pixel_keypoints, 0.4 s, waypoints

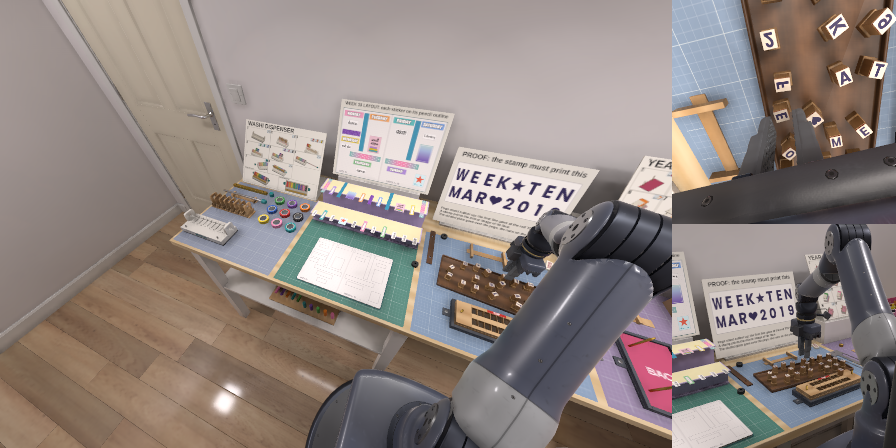R 562 159 728, 0 69 73, -30 70 -66, 20. Base. Camera 686, 0 -69 -72

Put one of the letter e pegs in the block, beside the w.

R689543524665568521668583522 B500500500
